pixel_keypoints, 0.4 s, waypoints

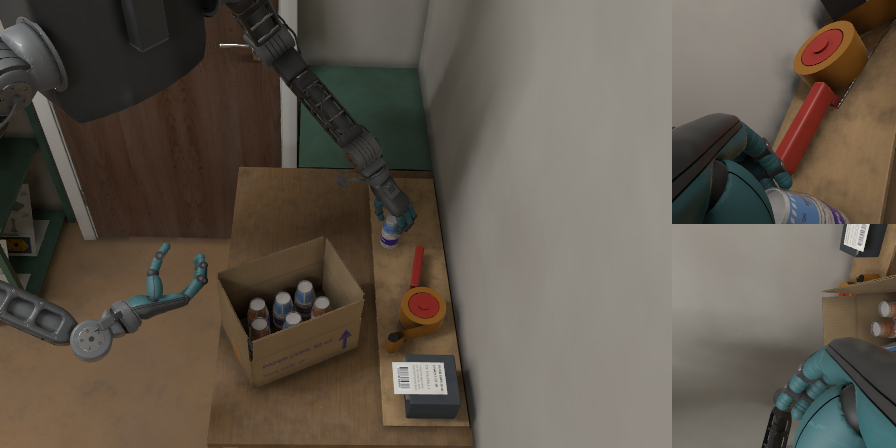R -290 59 1271, 25 -94 23, 86 33 38, 53, tips 15 13 124, 21 81 126, 4 81 125, -12 81 122. L 142 -3 1738, 4 56 83, -76 -52 39, 45, tips 15 -17 124, 21 -77 125, 4 -77 126, -13 -78 122. Base. Camera 1398, 5 -65 -76

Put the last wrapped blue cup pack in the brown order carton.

R327637499328535500366555501t500500500i500500499m500500500r500500500 L554457501547491499560505504t500491498i500507500m500504499r500509500 B500500500
